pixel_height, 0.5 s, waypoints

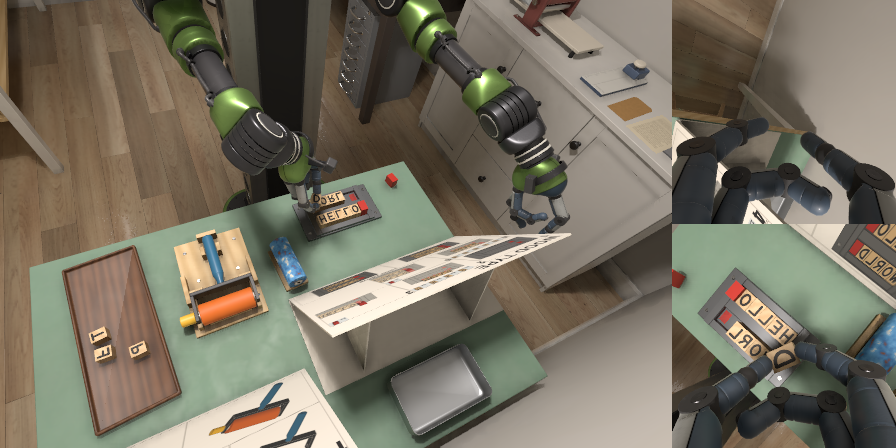R 24 617 445, 34 94 -5, -33 7 -94, 0, tips 0 -19 145, 12 18 146, -12 -22 98. L 461 573 374, 28 87 -40, 60 -48 -63, 8, tips 0 24 146, 12 -23 147, -12 21 97. Base. Camera 719, 10 85 52, 99 -12 0

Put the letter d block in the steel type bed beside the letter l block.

R345187054498451486499t500504499i500493497m500500500 L530227146500500500501t500500500i500500500m500500500 B500500500
